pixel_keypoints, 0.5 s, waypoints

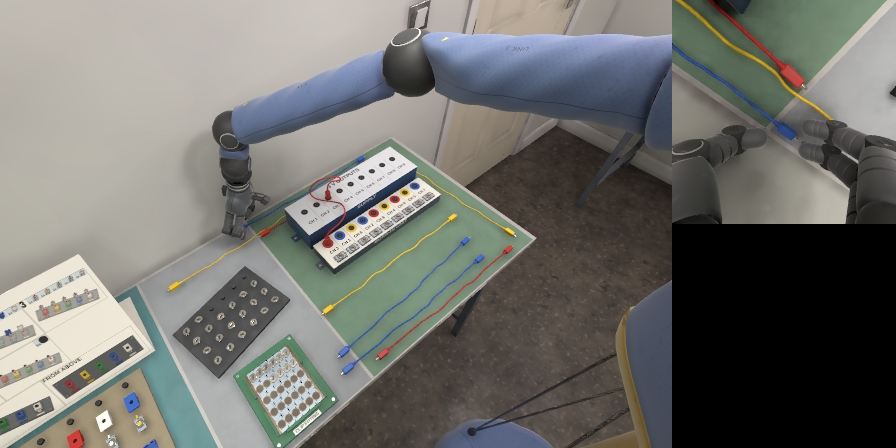R -283 -1 1150, -12 58 81, -25 77 -59, 37, tips 0 -30 159, 15 29 161, -15 29 160. Base. Camera 921, -4 -61 -79

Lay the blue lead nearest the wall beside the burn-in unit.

R401468516409492517401517513t500500500i500500500m500501500 B500500500
